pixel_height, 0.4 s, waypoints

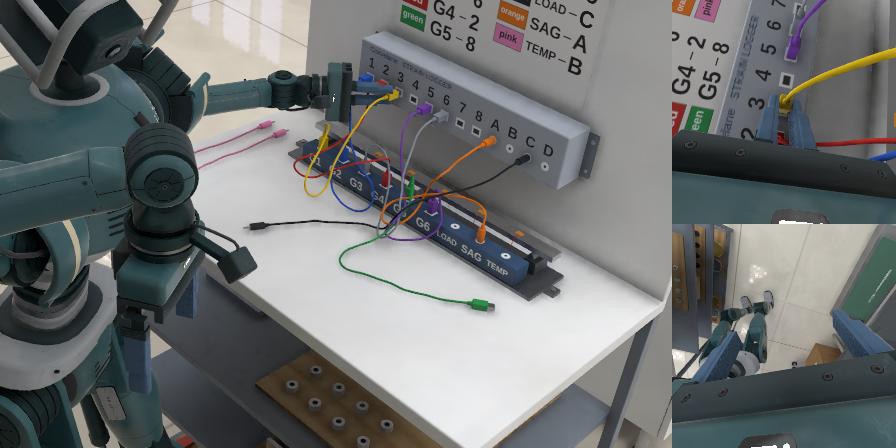R -117 679 762, 0 100 0, -24 0 -97, 110. L 178 901 1790, 100 -1 4, 1 100 0, 13. Base. Camera 1090, 5 56 82, 100 -8 0

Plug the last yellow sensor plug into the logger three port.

R164340412500500500500 L390092188499500501487 B500500500
